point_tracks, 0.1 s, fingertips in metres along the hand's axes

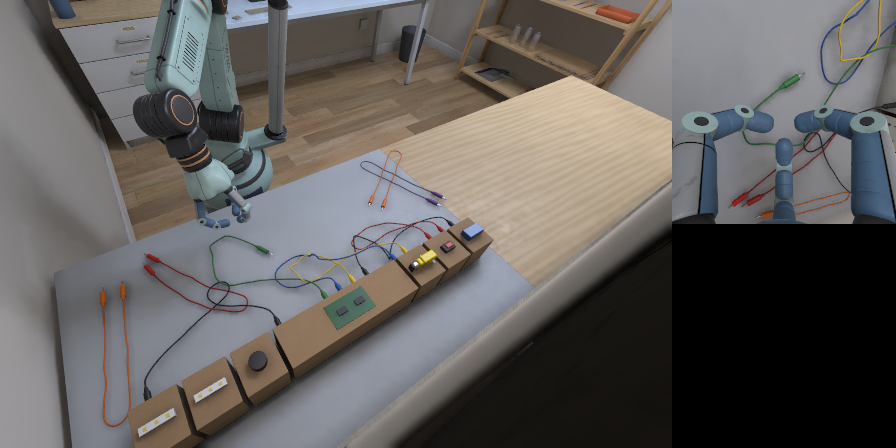R -225 -8 687, 27 72 64, 6 65 -76, 24, tips 0 -20 132, 17 10 133, -17 10 133. Base. Camera 636, 6 -63 -78
0: (206.1, 175.6, 0.610)
1: (236.6, 213.4, 0.703)
2: (232.9, 225.8, 0.670)
3 thumb: (0.000, -0.020, 0.132)
4 index: (0.017, 0.010, 0.133)
5 middle: (-0.017, 0.010, 0.133)
base: (0.000, 0.000, 0.000)

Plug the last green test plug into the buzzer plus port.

0: (215.0, 186.0, 0.641)
1: (245.5, 222.2, 0.729)
2: (241.1, 234.2, 0.694)
4 index: (0.018, 0.010, 0.133)
